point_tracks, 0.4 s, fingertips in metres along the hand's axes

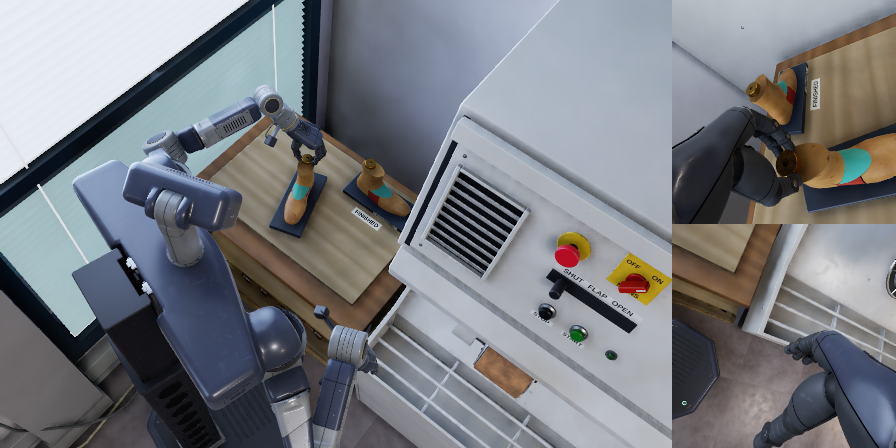R 14 338 1458, -39 66 64, 71 -23 67, 96, tips 15 -12 123, 21 106 124, 4 106 125, -13 107 122, -28 104 102. L -83 -190 1835, -6 50 87, -98 -17 3, 24, tips 16 -26 124, 24 -65 125, 7 -66 125, -10 -40 60, -21 -41 54. Base. Camera 1666, 6 -50 -86
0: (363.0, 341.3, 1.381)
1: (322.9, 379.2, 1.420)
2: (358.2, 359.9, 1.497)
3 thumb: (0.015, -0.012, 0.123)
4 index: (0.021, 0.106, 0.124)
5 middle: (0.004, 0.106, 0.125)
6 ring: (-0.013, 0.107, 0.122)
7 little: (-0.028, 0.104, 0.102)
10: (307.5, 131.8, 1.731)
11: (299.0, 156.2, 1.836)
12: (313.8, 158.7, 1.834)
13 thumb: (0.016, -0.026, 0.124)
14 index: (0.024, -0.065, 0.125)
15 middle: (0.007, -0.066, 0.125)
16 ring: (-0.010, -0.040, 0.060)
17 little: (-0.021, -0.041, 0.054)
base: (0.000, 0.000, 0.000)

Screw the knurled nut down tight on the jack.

0: (363.0, 341.1, 1.381)
1: (323.0, 379.1, 1.420)
2: (358.3, 359.8, 1.497)
10: (307.1, 131.8, 1.732)
11: (304.0, 153.9, 1.842)
12: (308.8, 161.1, 1.830)
13 thumb: (0.016, -0.043, 0.119)
14 index: (0.023, -0.056, 0.123)
15 middle: (0.006, -0.058, 0.122)
16 ring: (-0.010, -0.041, 0.058)
17 little: (-0.021, -0.041, 0.052)
